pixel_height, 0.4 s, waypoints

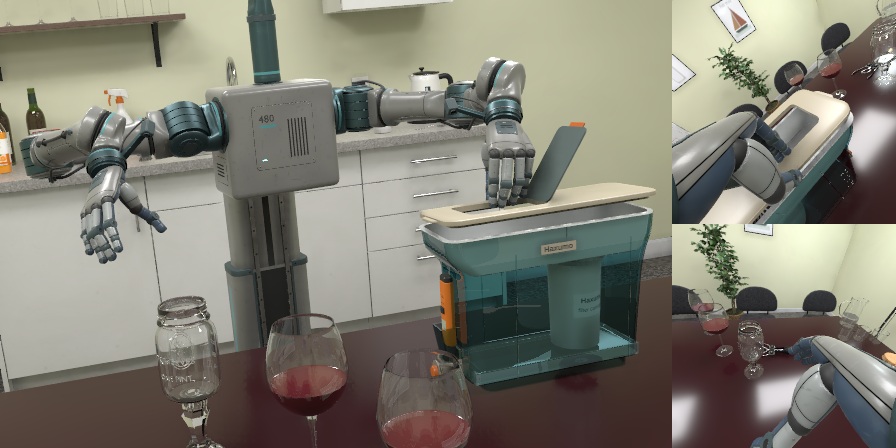R -336 289 1241, 49 86 -13, -30 3 -95, 93, tips 15 -20 117, 22 114 113, 4 115 117, -12 115 114, -28 111 91. L 240 284 1305, -12 99 -8, 2 9 100, 20, tips 19 -26 122, 21 -62 123, 6 -58 122, -13 -53 118, -28 -57 107. Camera 572, -2 23 97, 100 8 0

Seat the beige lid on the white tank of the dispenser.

R139239283500500500499t500500500i500499500m500500500l500500500 L494202282502500499485t503454474i499528489m500515492r502510495l500500500
